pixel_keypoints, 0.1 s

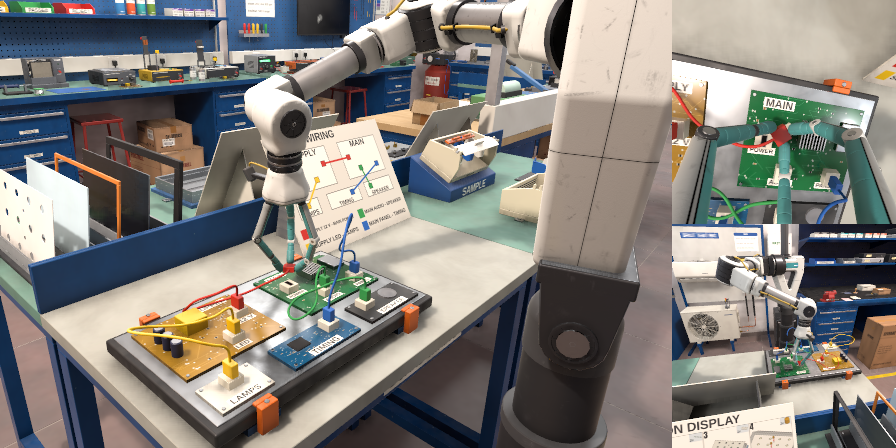R -90 76 1001, -1 86 51, 88 -24 42, 20, tips 0 -18 199, 11 7 198, -15 9 199. Base. Camera 1377, 2 -93 -37

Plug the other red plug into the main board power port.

R450481503447564506459559500t500502500i501501500m503496498 B500500500
